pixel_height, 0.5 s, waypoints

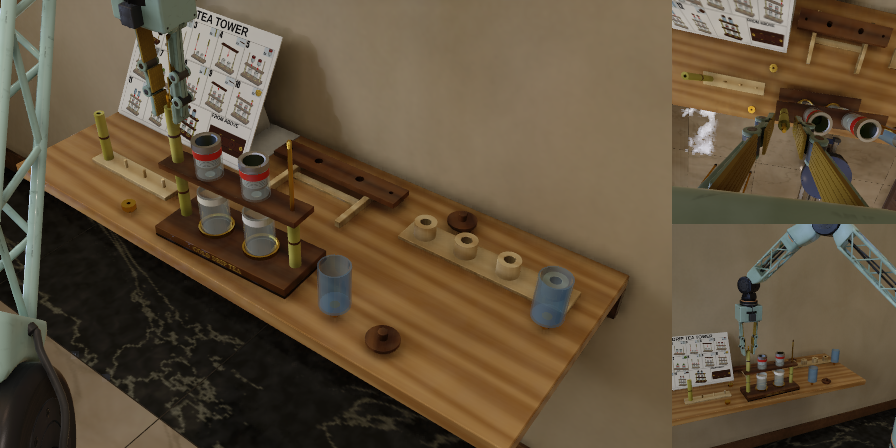R -300 686 1194, 0 100 0, 82 0 -57, 37. Base. Camera 957, 0 63 78, 100 0 0

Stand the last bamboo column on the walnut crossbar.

R151057350503500498500 B500500500
